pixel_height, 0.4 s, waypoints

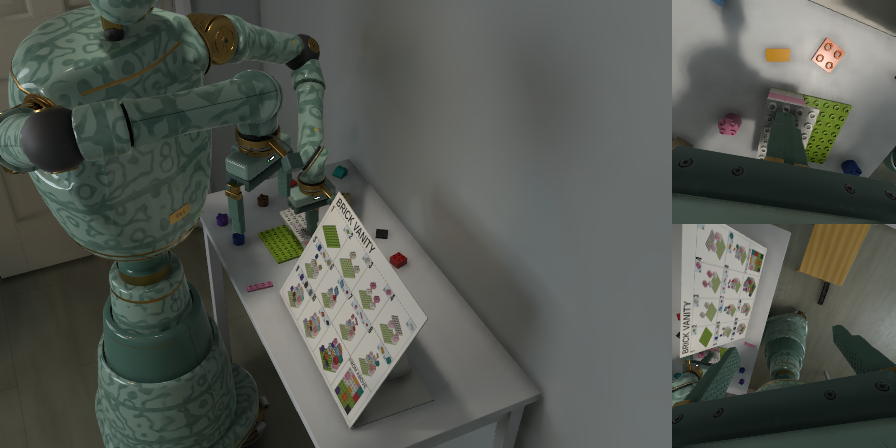R -110 790 1004, 0 100 0, -56 0 -83, 110. L -41 1229 1486, 0 100 1, -88 1 -47, 0. Base. Camera 1302, 1 63 77, 100 -2 0

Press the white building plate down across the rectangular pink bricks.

R261206512 L302212077500500500500 B500500500
